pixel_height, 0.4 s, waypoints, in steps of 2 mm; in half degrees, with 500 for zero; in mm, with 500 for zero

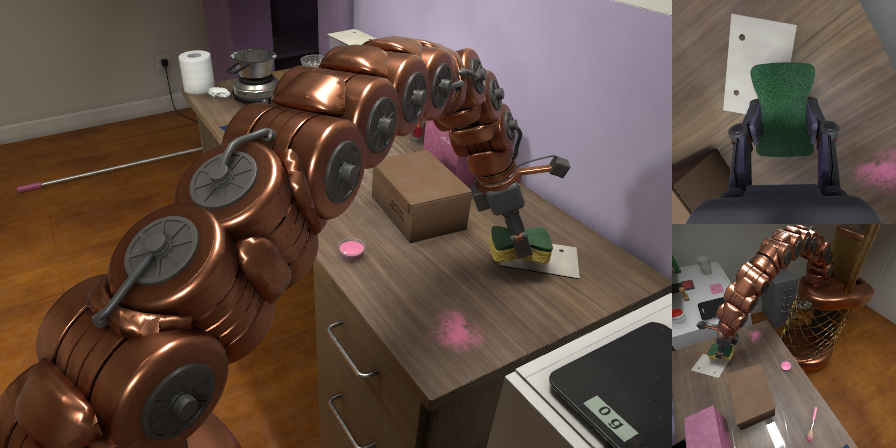R 313 575 765, 42 91 -2, -7 2 -100, 44. Camera 1393, 0 58 82, 100 1 0

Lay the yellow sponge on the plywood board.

R523237408501502500499
